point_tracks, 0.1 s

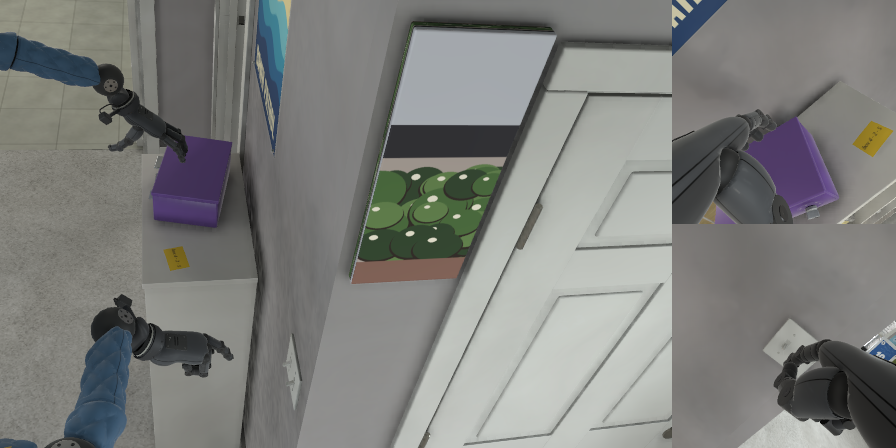R -268 279 1328, 6 68 73, 98 -18 9, 0, tips 35 77 94, 30 110 121, 6 40 65, -13 38 59. L -464 -168 1694, -27 70 66, -95 -9 -29, 96, tips 17 37 106, 32 -130 106, 6 -131 107, -20 -130 104. Camera 1336, 15 -71 -69
0: (182.8, 331.8, 1.241)
1: (191.3, 368.1, 1.327)
2: (201.6, 366.0, 1.329)
3: (0.035, 0.077, 0.094)
4: (0.030, 0.110, 0.121)
5: (0.006, 0.040, 0.065)
6: (-0.013, 0.038, 0.059)
10: (151.0, 115.7, 1.614)
11: (122.2, 152.0, 1.677)
12: (170.7, 157.5, 1.711)
13: (0.017, 0.037, 0.106)
14: (0.032, -0.130, 0.106)
15: (0.006, -0.131, 0.107)
16: (-0.020, -0.130, 0.104)

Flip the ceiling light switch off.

0: (181.6, 331.9, 1.240)
1: (190.0, 368.3, 1.326)
2: (200.3, 366.3, 1.328)
4: (0.029, 0.110, 0.121)
6: (-0.013, 0.038, 0.060)
10: (151.0, 115.7, 1.614)
11: (122.1, 152.0, 1.677)
12: (170.7, 157.5, 1.710)
13: (0.017, 0.037, 0.107)
14: (0.032, -0.129, 0.106)
15: (0.006, -0.131, 0.108)
16: (-0.021, -0.130, 0.104)
